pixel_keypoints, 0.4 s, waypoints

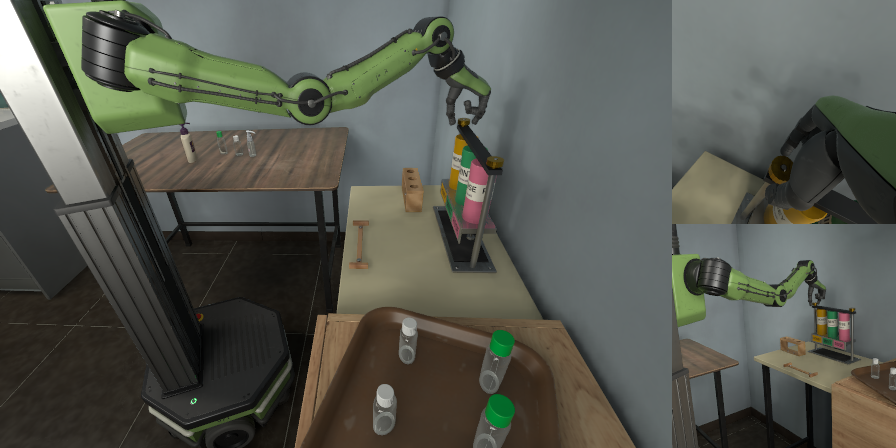R 315 -257 822, 7 71 70, 100 -1 -9, 23, tips 15 21 124, 16 73 126, 6 43 74, -10 40 66. Base. Camera 1292, -6 -84 -55

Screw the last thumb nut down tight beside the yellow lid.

R638260494616337495637336494t500492500i499508500m500500500r500500500 B500500500
